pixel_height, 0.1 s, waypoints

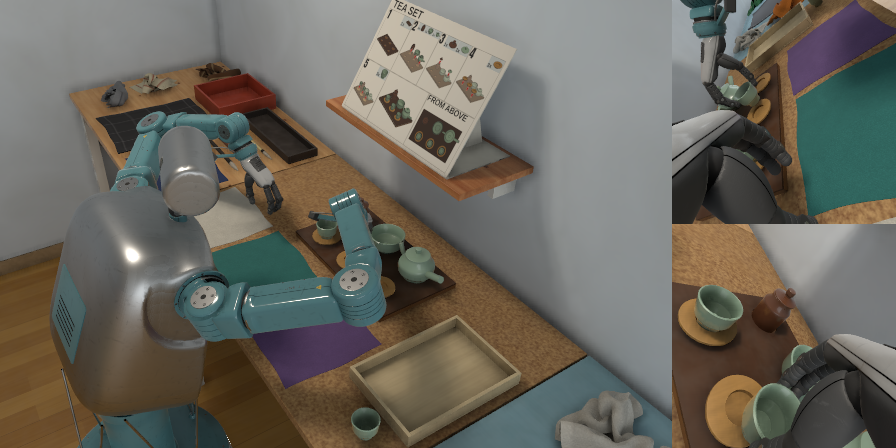R 64 1013 1294, 0 100 0, 43 0 90, 48, tips 16 12 125, 21 75 125, 4 75 125. L -193 991 1452, -1 100 0, -80 -1 60, 55, tips 15 -12 124, 21 -82 126, 4 -83 125. Base. Camera 1098, 1 59 81, 100 -1 0

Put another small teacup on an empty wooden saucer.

R352244079501500500486t501514499i500492499m500496499 L261204107500500500501t500500500i500500500m500500500 B500500500
